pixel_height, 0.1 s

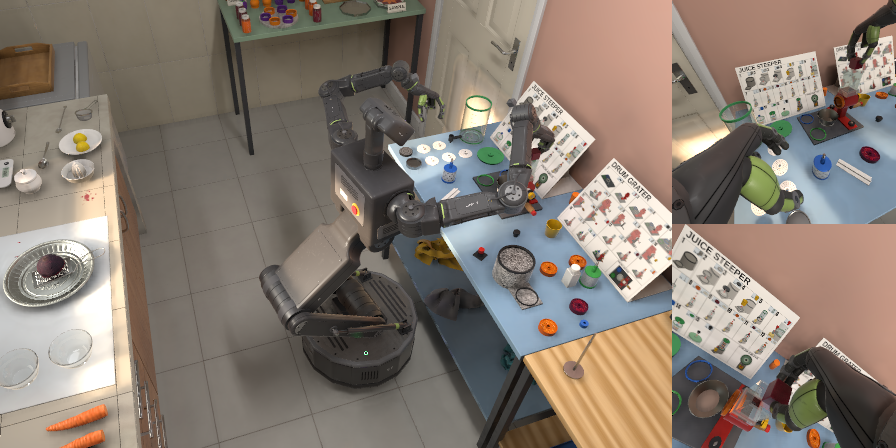R 721 1287 1605, 2 100 2, 95 -3 30, 28, tips 15 26 124, 23 69 125, 6 68 125, -11 42 56, -22 42 51. L 384 1330 1866, 15 87 -47, -96 1 -29, 61, tips 15 -9 125, 24 -85 126, 6 -85 125, -10 -40 66, -21 -39 59. Base. Camera 1569, 0 72 69, 100 0 0

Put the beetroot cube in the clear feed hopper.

R533150280500499500486t501512497i499495499m500494498r500500500l500500500 L430116239500500500501t500500500i500500500r500500500l500500500 B500500500
